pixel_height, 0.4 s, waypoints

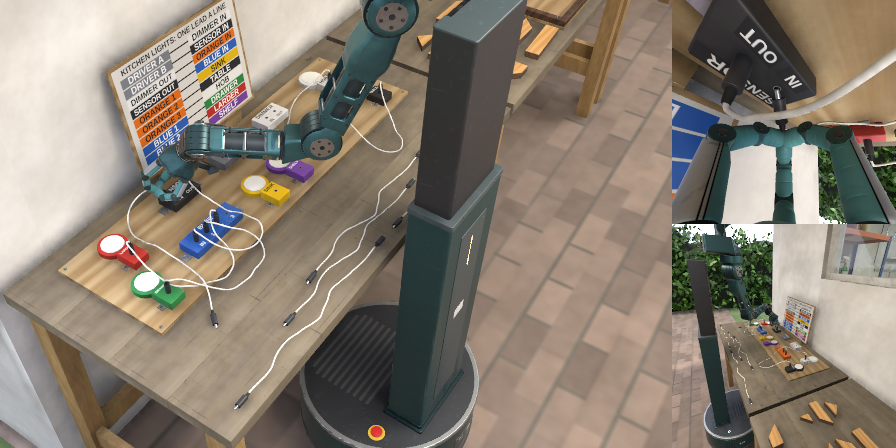R -425 1278 1363, -62 78 -11, -9 -21 -97, 0, tips 0 -8 136, 5 3 137, -5 3 137. Base. Camera 1346, 1 71 70, 100 -1 0

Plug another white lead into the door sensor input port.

R158190067505500474530t500523477i471483461m530483462 B500500500
